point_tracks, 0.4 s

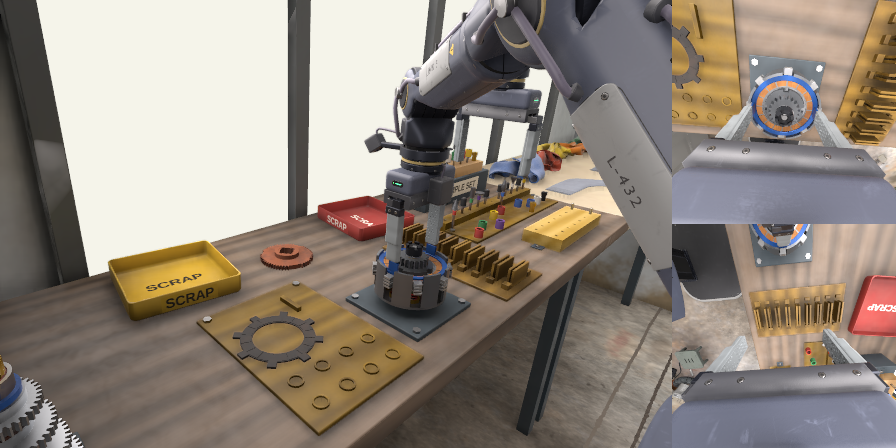R 266 -108 744, -4 93 36, -69 -29 66, 110. L 121 31 669, -4 93 37, 72 -23 66, 90. Base. Camera 377, 4 -93 -37
0: (502.0, 87.2, 0.700)
1: (526.5, 167.8, 0.701)
2: (456.2, 153.1, 0.787)
10: (421.5, 167.4, 0.625)
11: (433.1, 234.3, 0.705)
12: (390.5, 252.8, 0.633)
base: (0.000, 0.000, 0.000)

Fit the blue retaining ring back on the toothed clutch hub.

0: (502.1, 87.3, 0.700)
1: (526.6, 167.9, 0.701)
2: (456.3, 153.2, 0.787)
10: (422.7, 166.5, 0.625)
11: (437.5, 232.1, 0.711)
12: (387.2, 253.9, 0.626)
